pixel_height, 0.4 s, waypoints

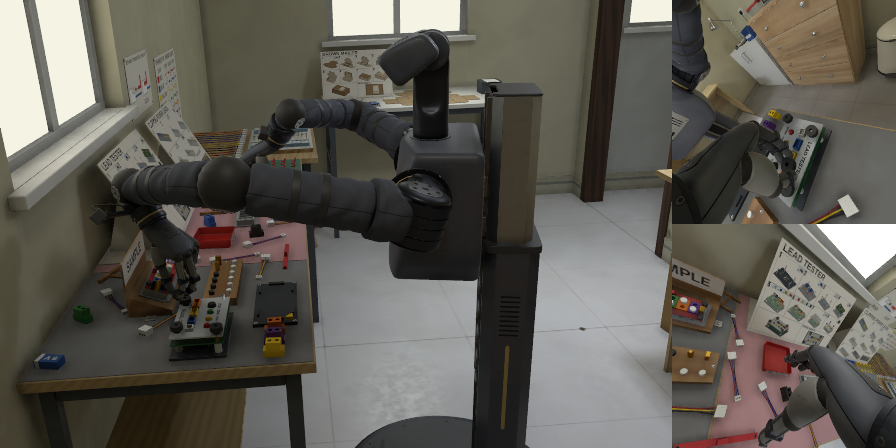R -221 487 1576, 0 100 0, -92 0 40, 96, tips 15 -12 123, 21 106 124, 4 106 125, -13 107 122, -28 104 102. L -337 558 1161, 0 100 1, -85 -1 53, 17, tips 16 -32 124, 23 -64 125, 6 -64 125, -10 -42 56, -22 -42 51. Base. Camera 659, -1 35 94, 100 4 0

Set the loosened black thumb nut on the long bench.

R255189172500500500500 L156294102499600501485t501489497i500504498m500504498r500500500l500500500 B500500500
